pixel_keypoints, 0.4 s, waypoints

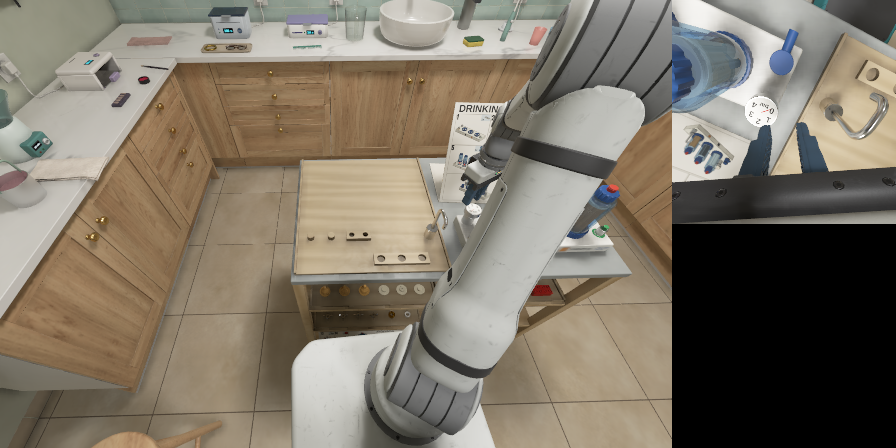R 357 -69 745, -1 60 80, -86 40 -31, 25. Base. Camera 703, 0 -61 -80

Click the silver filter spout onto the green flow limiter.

R627396440619454438601455455 B500500500
